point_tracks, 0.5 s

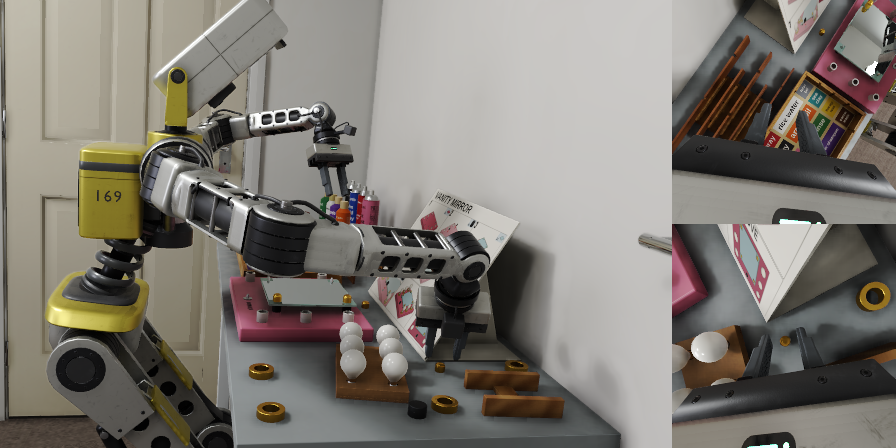R 180 210 1095, -4 78 63, 99 10 -5, 35. L 2 -83 1654, 18 96 -23, -84 3 -55, 36. Base. Camera 430, 8 -98 -18
0: (453.3, 297.9, 1.019)
1: (425.6, 346.7, 1.096)
2: (458.7, 350.1, 1.093)
10: (327.1, 146.2, 1.682)
11: (326.4, 190.2, 1.639)
12: (344.8, 190.2, 1.669)
base: (0.000, 0.000, 0.000)

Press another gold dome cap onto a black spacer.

0: (450.7, 303.2, 1.019)
1: (423.2, 351.6, 1.096)
2: (456.2, 355.1, 1.093)
